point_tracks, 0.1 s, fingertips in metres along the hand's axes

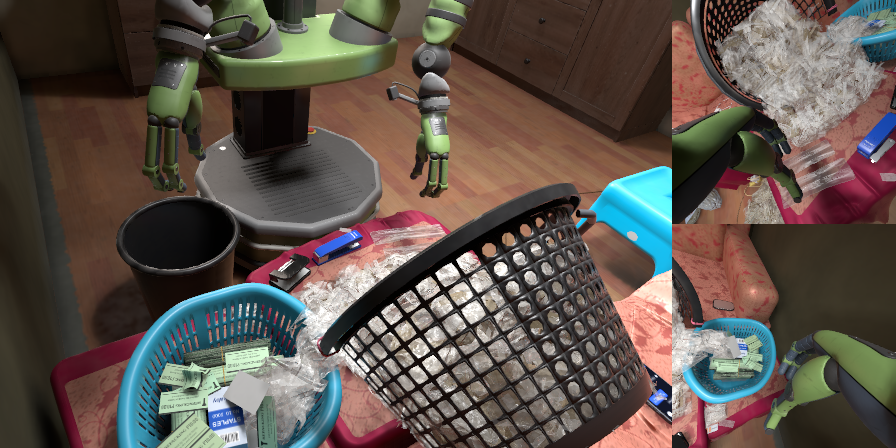R -212 -82 669, -8 71 70, -24 67 -70, 62, tips 15 2 145, 23 79 144, 6 79 144. L 186 -92 1025, -11 72 69, -30 -68 66, 48, tips 16 -10 146, 23 -72 144, 6 -73 143. Camera 1150, 10 -76 -64
0: (173.3, 89.4, 0.585)
1: (199.8, 149.7, 0.698)
2: (173.3, 182.8, 0.641)
3 thumb: (0.015, 0.002, 0.145)
4 index: (0.023, 0.079, 0.144)
5 middle: (0.006, 0.079, 0.144)
10: (433.6, 134.9, 0.942)
11: (413.2, 171.7, 1.047)
12: (426.2, 191.0, 1.002)
13 thumb: (0.016, -0.010, 0.146)
14 index: (0.023, -0.072, 0.144)
15 middle: (0.006, -0.073, 0.143)

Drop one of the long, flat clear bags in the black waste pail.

0: (173.2, 89.3, 0.585)
1: (199.8, 149.6, 0.698)
2: (173.3, 182.7, 0.640)
3 thumb: (0.015, 0.002, 0.146)
10: (426.7, 145.9, 0.957)
11: (407.6, 180.8, 1.063)
12: (419.2, 200.3, 1.018)
13 thumb: (0.015, -0.009, 0.146)
14 index: (0.023, -0.073, 0.144)
